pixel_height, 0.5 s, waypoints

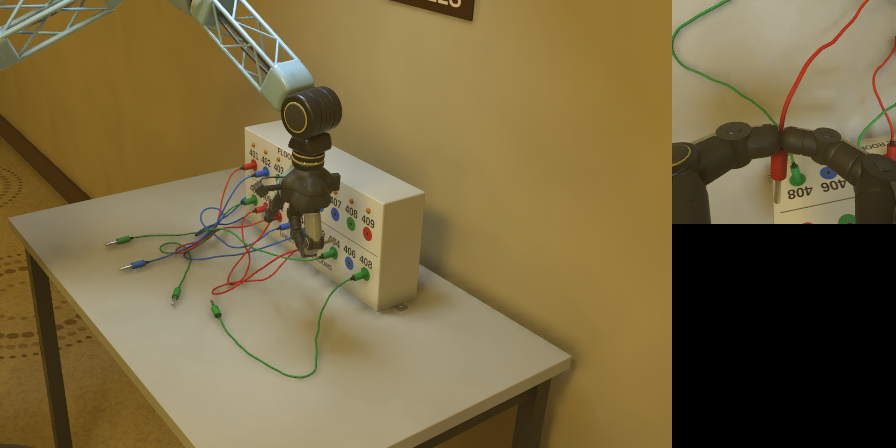R -44 712 1379, -5 100 5, -36 -7 93, 0, tips 0 -14 157, 30 120 161, 0 7 160, -30 120 161. Base. Camera 888, 1 43 90, 100 -3 0

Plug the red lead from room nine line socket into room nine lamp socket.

R313248166497472505501t500504498i500500500m500495497r500500500 B500500500
